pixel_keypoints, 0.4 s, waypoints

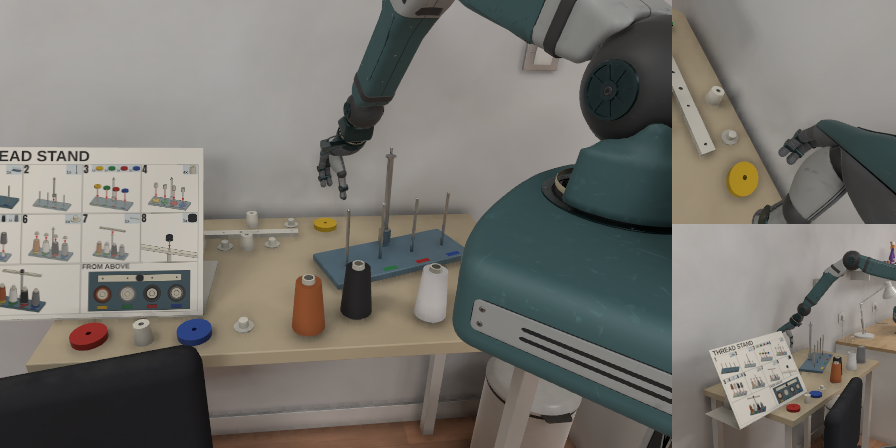R -4 -86 1118, 3 88 47, -46 -40 79, 69, tips 15 5 125, 24 89 125, 6 89 125. Base. Camera 1309, 3 -90 -44

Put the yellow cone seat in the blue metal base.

R485414541497491546480472536t500500500i500500500m500500500 B500500500
